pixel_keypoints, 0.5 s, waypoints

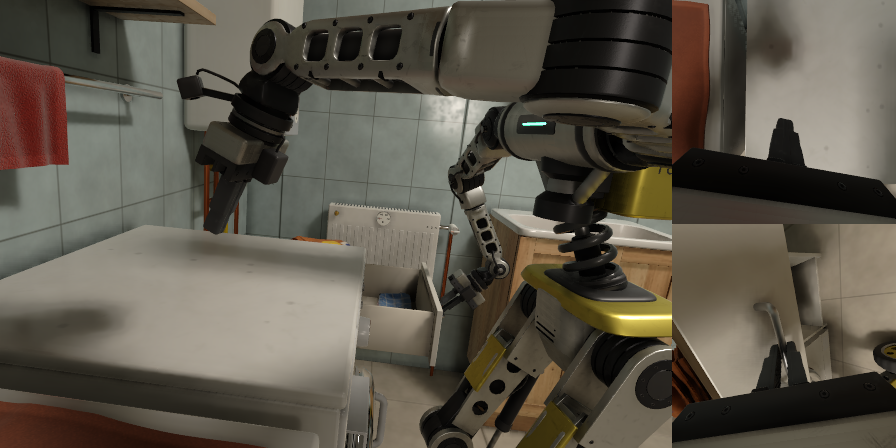R 322 256 1283, -76 61 21, 64 76 10, 10. L -146 -3 509, -45 84 30, 29 -18 94, 0. Base. Camera 1120, 8 -97 -22

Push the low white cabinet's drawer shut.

R584581509551610510555618509 L418362500386493504375498496 B500500500
